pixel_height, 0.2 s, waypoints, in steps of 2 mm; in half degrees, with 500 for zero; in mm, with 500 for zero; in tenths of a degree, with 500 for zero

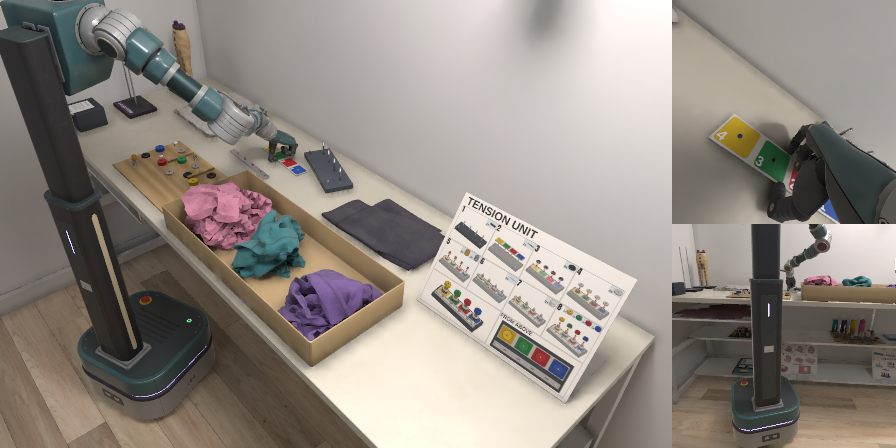R -189 1029 1745, 0 100 -1, 81 1 59, 27, tips 16 18 107, 16 76 107, 6 45 67, -10 42 60, -21 41 54. Base. Camera 1827, 0 60 80, 100 0 0

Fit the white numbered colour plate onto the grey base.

R282158400500499500485t500509498i501492498m500500498r500500499l500501498 B500500500
